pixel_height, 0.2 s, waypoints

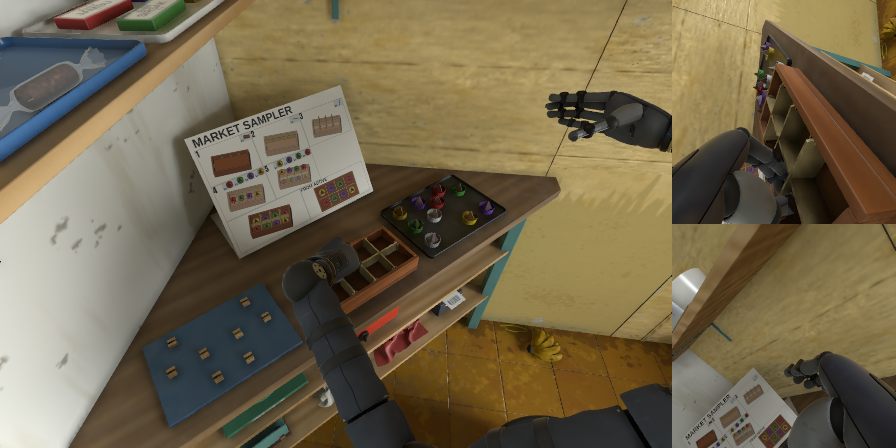R 375 325 565, -97 19 13, 13 0 99, 96, tips 15 -12 123, 21 106 124, 4 106 125, -13 107 122, -28 104 102. L -27 649 504, -27 81 52, -83 8 -56, 2, tips 14 -37 125, 24 -53 125, 7 -54 125, -10 -43 56, -22 -42 51. Camera 693, -2 71 71, 100 3 0

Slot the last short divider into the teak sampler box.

R564116368 L333269042500500500508t500504500i500495500m500497500r500500500l500500500
